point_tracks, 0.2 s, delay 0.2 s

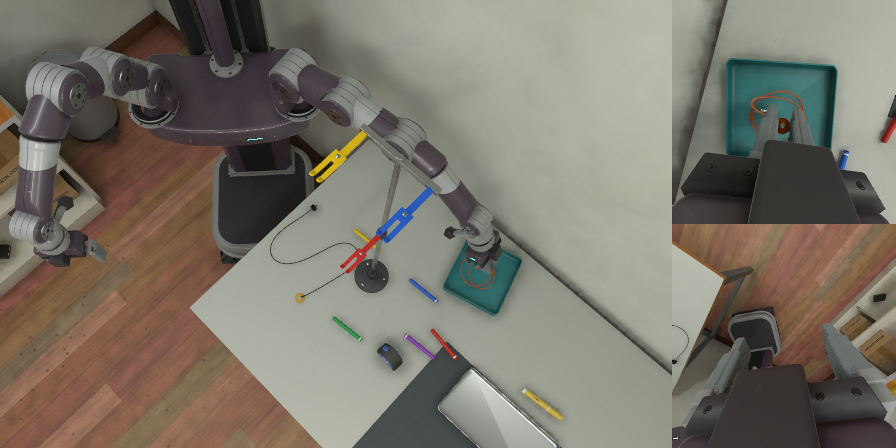R -603 78 1334, 0 33 94, -100 5 -2, 94. L 420 114 1562, 35 55 76, -60 75 -28, 18. Base. Camera 1605, 0 -33 -94
0: (55.3, 240.6, 1.221)
1: (103.3, 254.8, 1.336)
2: (54.6, 257.3, 1.333)
10: (480.8, 241.2, 1.471)
11: (483.9, 269.6, 1.557)
12: (491.1, 258.8, 1.567)
base: (0.000, 0.000, 0.000)

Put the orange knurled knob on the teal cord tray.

0: (55.3, 240.6, 1.221)
1: (103.4, 254.8, 1.336)
2: (54.6, 257.3, 1.334)
10: (477.6, 244.4, 1.501)
11: (482.8, 269.7, 1.588)
12: (486.5, 264.2, 1.594)
